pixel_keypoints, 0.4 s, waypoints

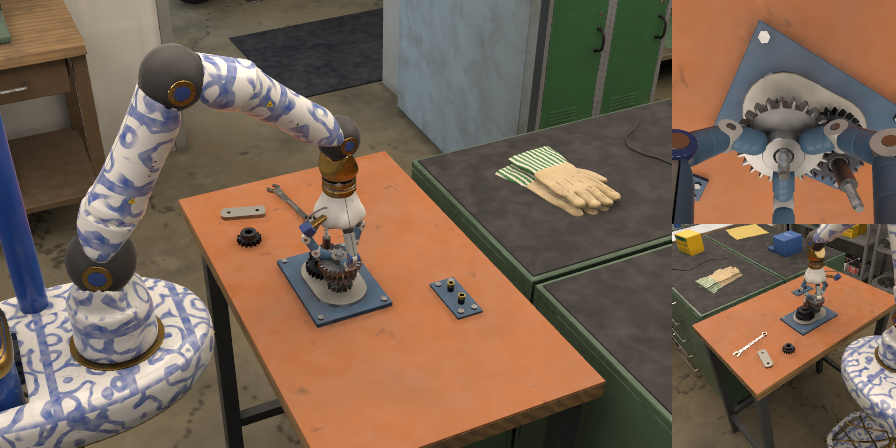R 7 64 1661, 1 83 56, -38 -51 77, 27, tips 0 -23 132, 20 10 133, -17 10 132. Base. Camera 1078, -2 -82 -57

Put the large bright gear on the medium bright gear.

R502458494510556491496528498t500492500i508506499m491506500 B500500500
